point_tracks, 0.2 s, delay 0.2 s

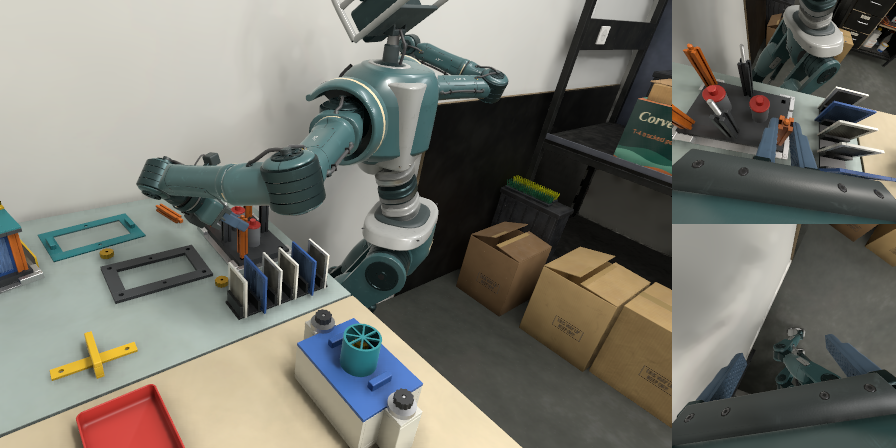R 220 -413 1577, -11 86 50, 97 20 -14, 110. L -210 -3 970, 55 38 74, 60 44 -67, 17. Base. Camera 613, 11 -86 -49
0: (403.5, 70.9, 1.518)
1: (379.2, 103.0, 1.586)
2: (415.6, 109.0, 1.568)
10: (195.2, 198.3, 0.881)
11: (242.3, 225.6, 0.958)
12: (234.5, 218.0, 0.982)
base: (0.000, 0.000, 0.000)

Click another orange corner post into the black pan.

10: (195.4, 200.6, 0.883)
11: (240.5, 225.9, 0.966)
12: (236.3, 221.8, 0.979)
